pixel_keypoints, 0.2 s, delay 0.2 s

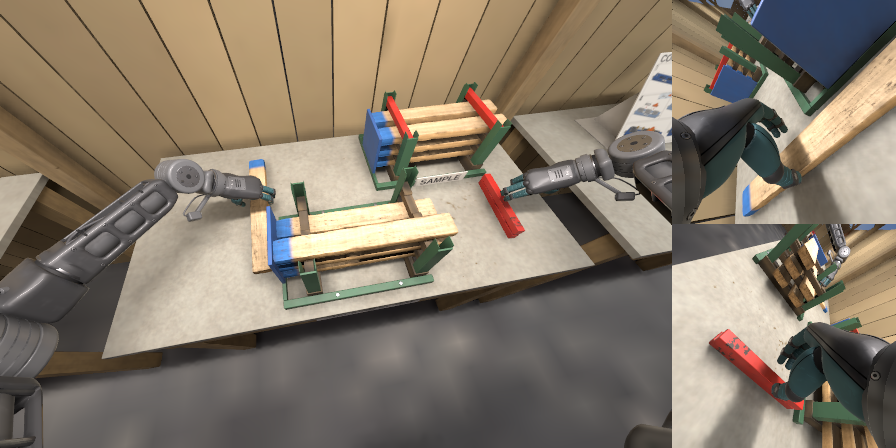R 525 -85 657, -3 18 98, -99 10 -5, 31, tips 15 24 124, 24 70 125, 6 70 125, -10 40 66. L -240 -68 675, -7 19 98, -98 18 -11, 65, tips 15 -6 124, 23 -87 125, 7 -87 125, -10 -40 66. Base. Head -10 60. Camera 606, 0 -50 -87

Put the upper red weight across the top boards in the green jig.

R717432500684454500669457500t500499500i500500500m500500500r500501500 L412457546412478540434472537t500493500i500508500m499508500r500501500 B500500500
